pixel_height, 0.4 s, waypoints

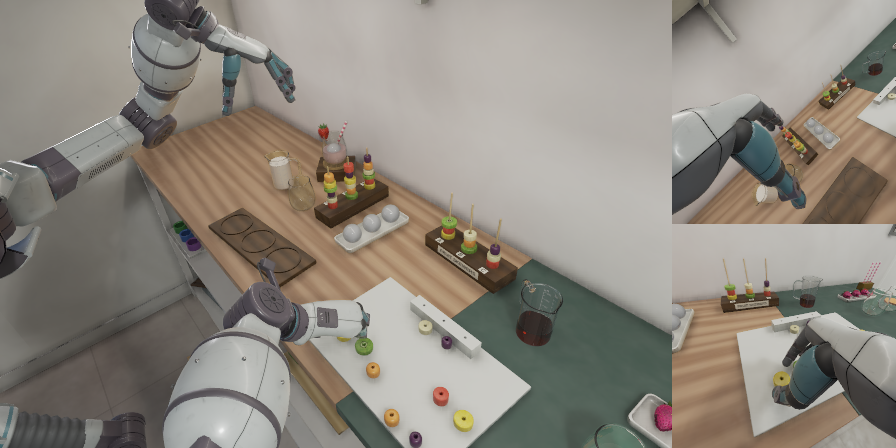R -63 712 594, 2 88 47, 100 0 -4, 24, tips 21 27 153, 22 89 155, 9 54 93. L -213 358 956, 0 100 0, -95 0 -32, 119, tips 21 14 152, 30 -130 154, 6 -130 154. Base. Camera 756, -7 60 80, 99 11 0

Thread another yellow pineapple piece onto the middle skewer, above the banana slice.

R343331029500500500499t500500500i500500500m500500500 L257100398 B500500500
